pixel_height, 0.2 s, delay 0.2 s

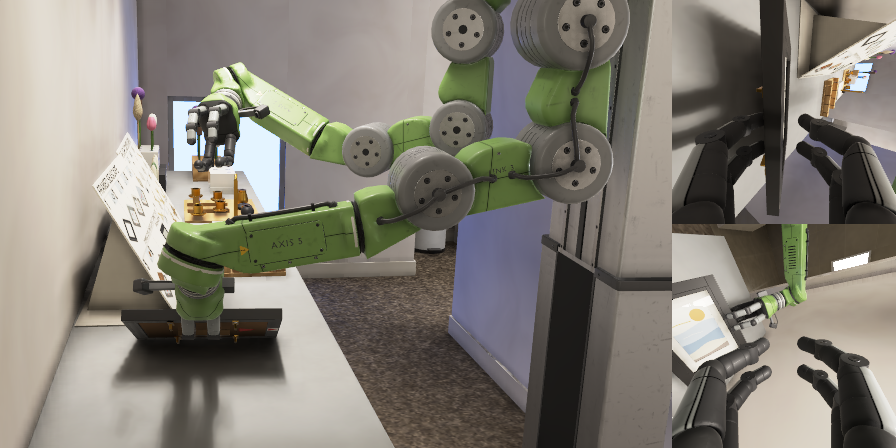R -213 168 1248, -6 39 -92, -18 -91 -37, 30, tips 18 -23 147, 18 23 147, -18 23 147, -18 -23 147. L -194 397 1098, -10 58 81, -8 -82 57, 34, tips 18 23 147, 18 -27 147, -18 -27 147, -18 23 147. Base. Camera 510, 1 23 97, 100 -4 0

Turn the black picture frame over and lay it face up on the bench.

R206149342t500499499i500500500m500500500r500500500 L202307114500500500495t500500500i500505499m500505500r500501500 B500500500
